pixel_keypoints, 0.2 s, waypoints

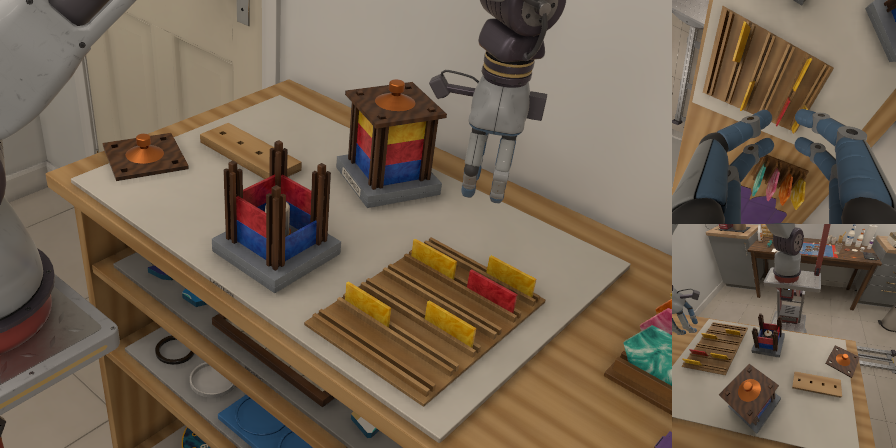R 197 -56 1067, -6 82 57, 27 -53 80, 25, tips 19 -20 146, 18 21 146, -18 20 146, -18 -20 146. Camera 1624, 5 -82 -57

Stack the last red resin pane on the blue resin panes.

R680359513658491512668463513t500500500i500499500m500500500r500500500
